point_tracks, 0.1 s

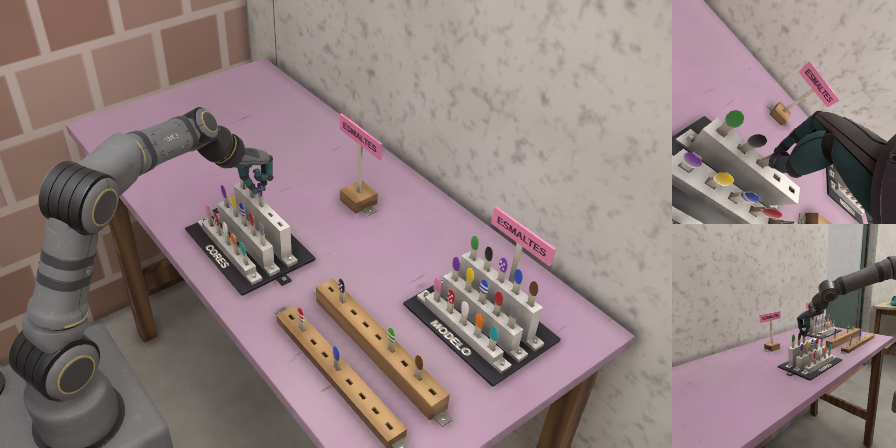R -154 -73 1473, 6 75 66, 85 -38 36, 0, tips 13 30 105, 14 47 106, 5 38 54. Base. Camera 1046, 0 -75 -66
0: (250.0, 136.7, 1.394)
1: (253.6, 188.3, 1.469)
2: (262.5, 184.7, 1.476)
3: (0.013, 0.030, 0.105)
4: (0.014, 0.047, 0.106)
5: (0.005, 0.038, 0.054)
base: (0.000, 0.000, 0.000)

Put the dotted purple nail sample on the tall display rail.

0: (249.5, 134.3, 1.391)
1: (252.3, 186.4, 1.465)
2: (262.8, 182.2, 1.474)
3: (0.013, 0.026, 0.105)
4: (0.013, 0.052, 0.106)
5: (0.005, 0.038, 0.055)
